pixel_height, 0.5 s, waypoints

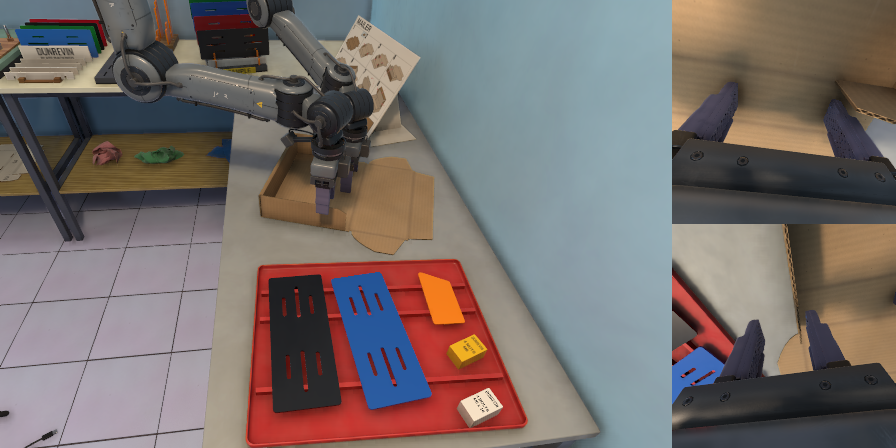R 4 561 718, -1 100 1, 20 0 98, 46. L 69 642 929, 0 100 0, 21 0 98, 94. Base. Camera 657, 3 66 75, 100 -5 0

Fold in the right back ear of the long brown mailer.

R337219054500498499500 L348178007500500500501 B500500500
